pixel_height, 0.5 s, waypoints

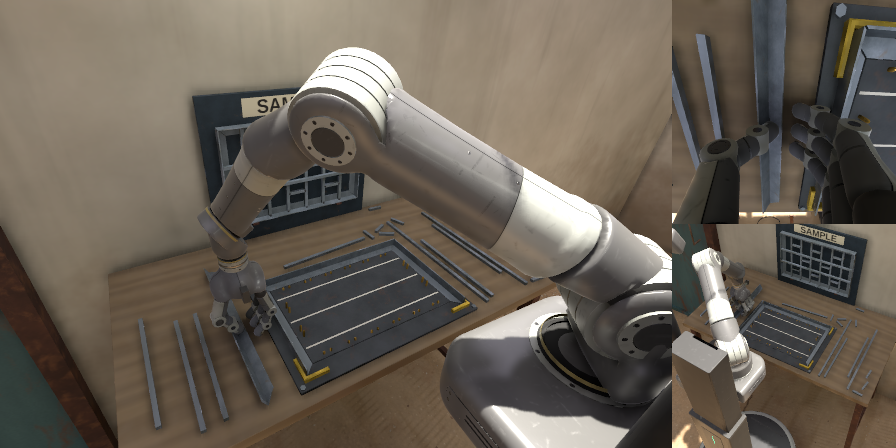R -188 647 590, 3 100 2, 87 -4 50, 15, tips 0 -19 175, 30 19 178, 0 20 178, -30 19 178. Base. Camera 680, 2 53 85, 100 -3 0

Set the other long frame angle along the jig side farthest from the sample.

R227312057502500497502t500498500i500500500m500500500r500500500 B500500500
